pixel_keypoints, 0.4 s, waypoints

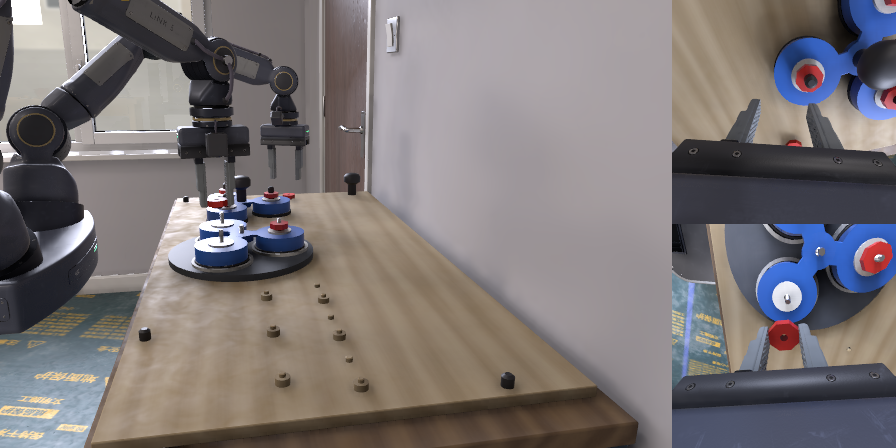R -201 -42 934, 0 97 26, 94 -9 34, 33. L -124 -123 1370, 0 96 26, -98 -6 20, 53. Base. Camera 358, 0 -96 -27

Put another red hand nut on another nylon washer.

R379364540377468545387465535 L450352571437419565464420575 B500500500
